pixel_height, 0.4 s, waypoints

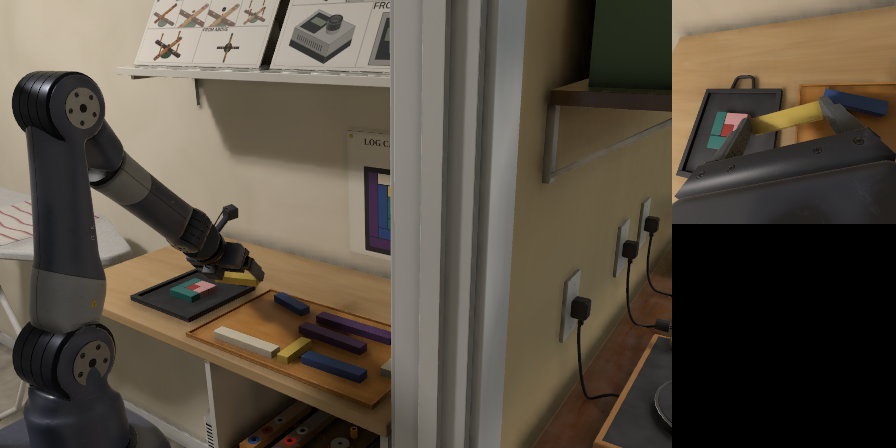R -228 511 1239, 24 68 70, 95 0 -32, 98. Base. Camera 591, -1 31 95, 100 3 0

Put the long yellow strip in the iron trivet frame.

R219262078496525503490 B500500500
